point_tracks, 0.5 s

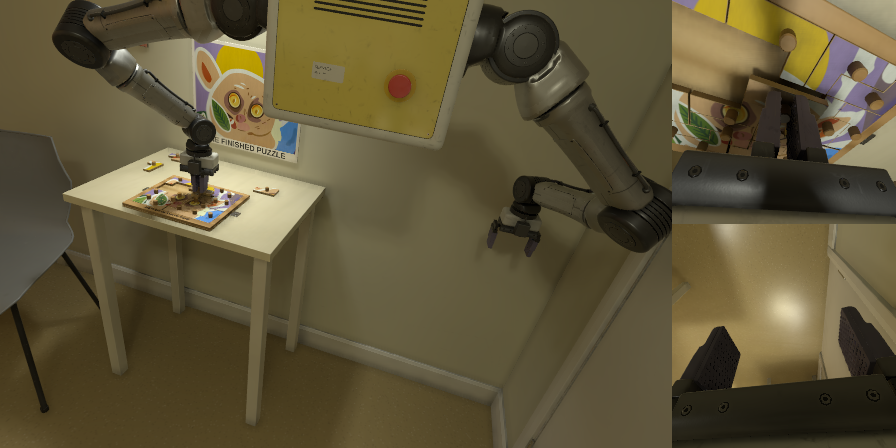R 485 61 1124, -14 86 49, 97 22 -11, 94. L -399 -111 1181, -14 86 48, 99 16 1, 10. Base. Camera 1340, 14 -86 -49
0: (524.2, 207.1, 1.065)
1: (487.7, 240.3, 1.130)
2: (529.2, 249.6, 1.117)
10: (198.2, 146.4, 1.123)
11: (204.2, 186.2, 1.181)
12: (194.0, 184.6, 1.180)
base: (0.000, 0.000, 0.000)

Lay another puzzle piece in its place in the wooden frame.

0: (524.0, 207.1, 1.065)
1: (487.5, 240.2, 1.130)
2: (529.0, 249.5, 1.117)
10: (198.3, 148.3, 1.125)
11: (202.6, 187.7, 1.183)
12: (195.7, 186.6, 1.183)
